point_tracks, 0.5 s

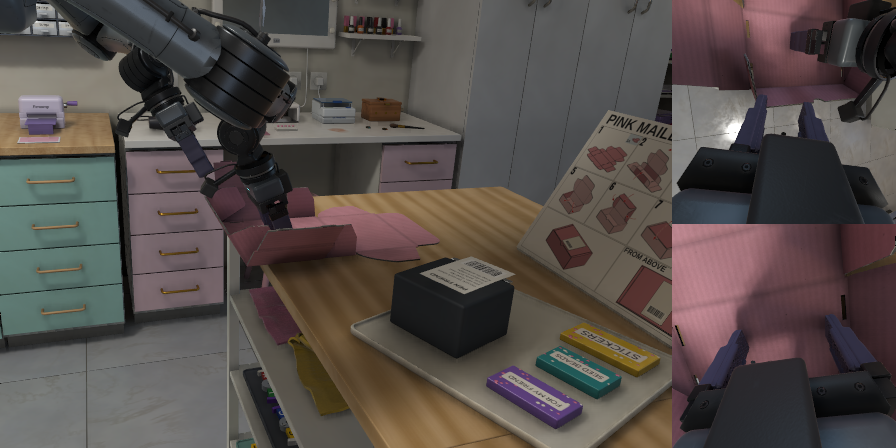R -99 22 1115, 27 86 44, 37 33 -87, 93. L -244 -102 1143, 49 86 14, 15 7 -99, 40. Base. Camera 1276, 6 -94 -33
0: (258.5, 176.0, 1.063)
1: (271.2, 224.8, 1.165)
2: (289.6, 246.6, 1.066)
10: (169.1, 110.2, 1.127)
11: (202.2, 167.5, 1.114)
12: (204.2, 168.0, 1.173)
base: (0.000, 0.000, 0.000)

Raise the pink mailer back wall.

0: (256.7, 181.9, 1.065)
1: (268.9, 230.3, 1.167)
2: (287.5, 252.6, 1.068)
10: (222.0, 92.1, 1.155)
11: (226.6, 157.6, 1.117)
12: (255.5, 150.8, 1.221)
